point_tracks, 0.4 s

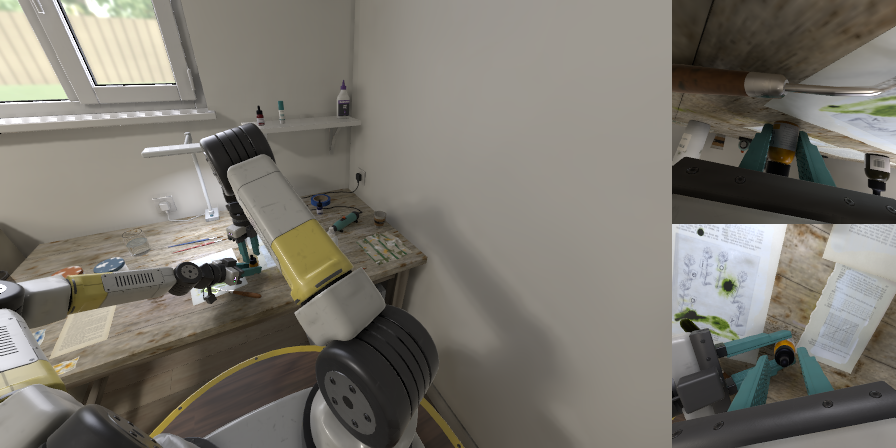R -308 114 907, 0 85 53, 50 -46 73, 37. L -308 164 939, 48 3 88, -83 -29 47, 32. Camera 663, 0 -84 -54
0: (243.8, 226.8, 0.843)
1: (244.2, 258.9, 0.886)
2: (256.1, 250.2, 0.928)
10: (225.6, 271.1, 0.834)
11: (248.5, 264.2, 0.951)
12: (257.9, 269.4, 0.927)

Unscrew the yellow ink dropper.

0: (244.7, 229.3, 0.849)
1: (245.1, 261.1, 0.893)
2: (256.9, 252.3, 0.935)
10: (225.7, 271.0, 0.834)
11: (249.5, 264.6, 0.949)
12: (257.1, 268.9, 0.929)
